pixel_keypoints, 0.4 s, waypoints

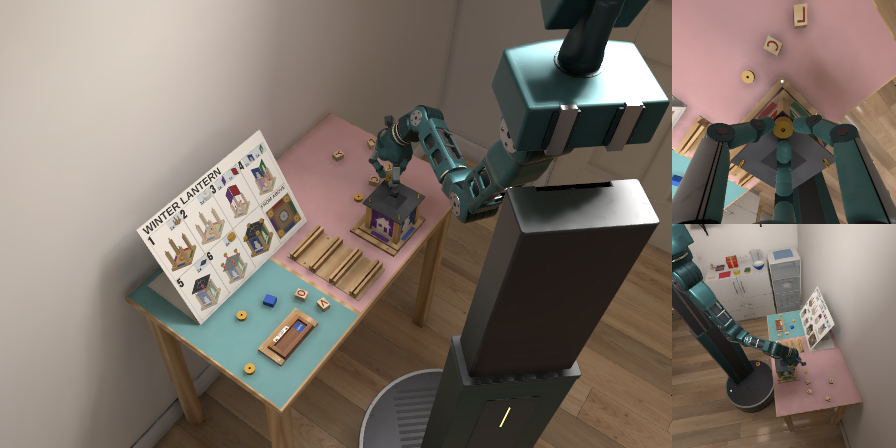R 147 -128 1812, -2 61 79, 92 32 -23, 26, tips 0 -22 152, 18 10 152, -18 11 151. Base. Camera 1469, 1 -63 -78

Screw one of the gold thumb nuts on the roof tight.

R557380500544433492561421508t500499500i503501500m498501500 B500500500
